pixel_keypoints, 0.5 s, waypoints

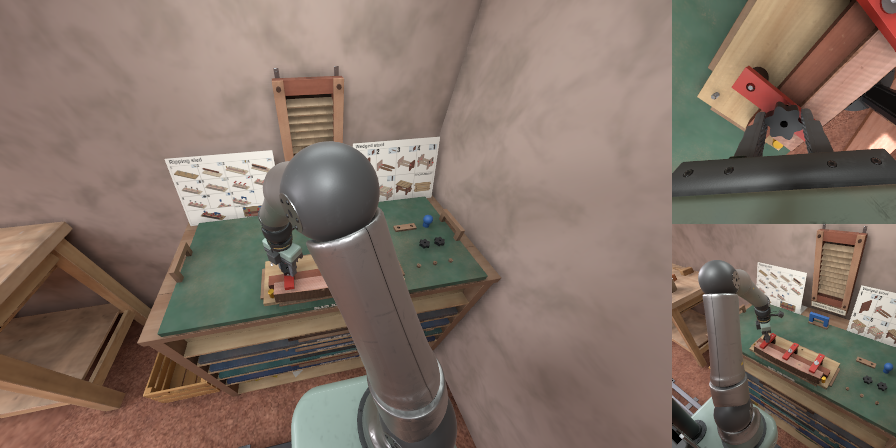R -154 142 714, 0 72 69, 83 38 -40, 39. Base. Camera 717, 0 -72 -69

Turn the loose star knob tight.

R445527500452560494450568507
